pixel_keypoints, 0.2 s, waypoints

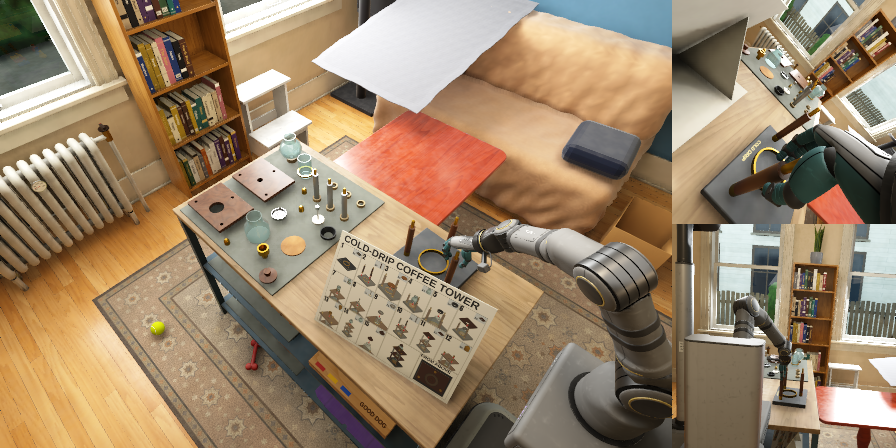R 336 103 1115, 2 66 75, -70 -53 48, 31, tips 13 17 104, 17 61 105, 3 61 105. Base. Camera 1063, -1 -66 -75

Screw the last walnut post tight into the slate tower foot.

R626512499625554507607550492t500500500i501501500m500500500 B500500500
